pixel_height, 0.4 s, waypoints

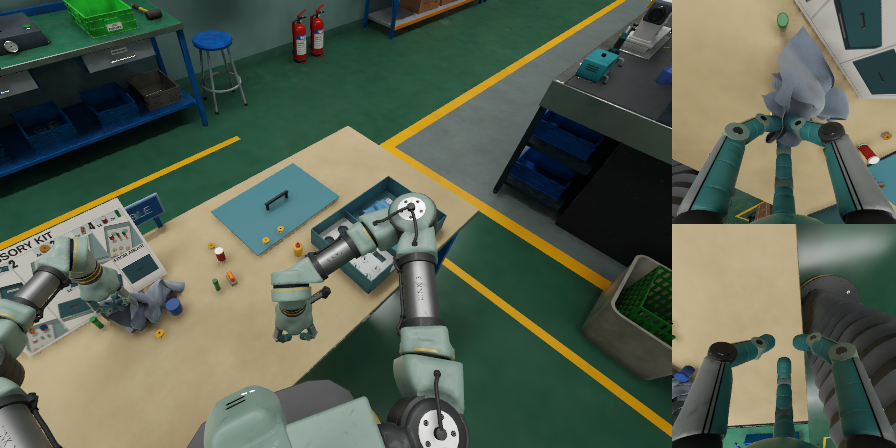R -57 853 350, 0 100 1, 11 1 -99, 25, tips 0 -20 147, 17 10 146, -17 10 146. L -555 899 440, 1 100 1, -51 -1 86, 2, tips 0 8 146, 8 -6 146, -8 -5 147. Base. Camera 1062, 4 77 64, 100 -5 0

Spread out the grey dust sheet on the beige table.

R294331209500500500501t500499500i500500500m500500500 L111289218500500500533t500473480i468520470m534520468 B500500500
